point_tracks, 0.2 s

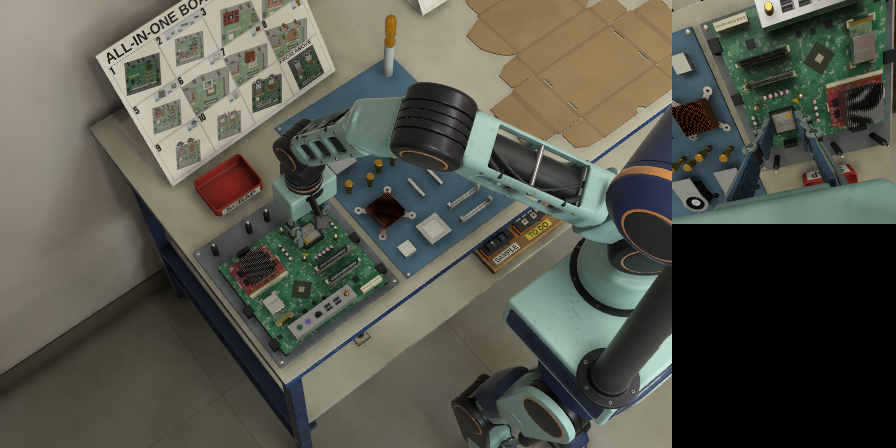R -51 10 1667, 2 47 88, -80 54 -27, 37. Base. Camera 1521, -2 -47 -88
0: (304.3, 196.3, 1.561)
1: (319.7, 220.3, 1.675)
2: (294.9, 236.9, 1.659)
base: (0.000, 0.000, 0.000)

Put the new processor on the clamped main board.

0: (304.4, 196.1, 1.561)
1: (323.0, 218.1, 1.677)
2: (291.6, 239.2, 1.657)
